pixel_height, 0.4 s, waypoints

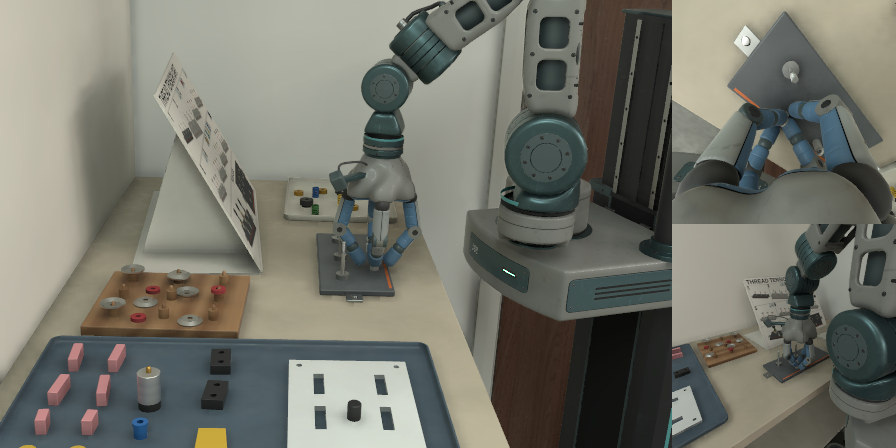R 79 470 1263, -2 100 0, -4 0 100, 0, tips 0 -7 156, 22 0 157, 0 9 156, -22 0 157. Base. Camera 504, 1 32 95, 100 -4 0

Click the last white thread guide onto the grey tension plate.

R374254033500500499500t500505500i500500500m500493497r500500500 B500500500
